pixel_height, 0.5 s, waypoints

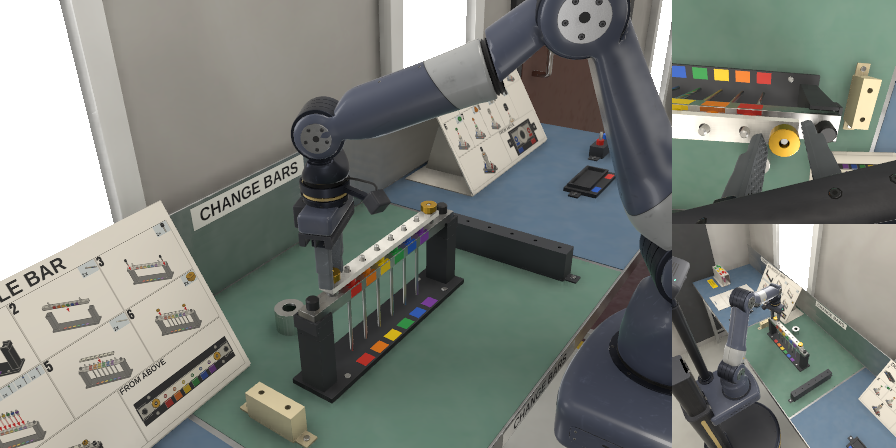R -38 526 831, 0 100 0, -30 0 -95, 36. Base. Camera 712, -3 47 88, 100 6 0

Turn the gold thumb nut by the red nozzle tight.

R330272186501374500500
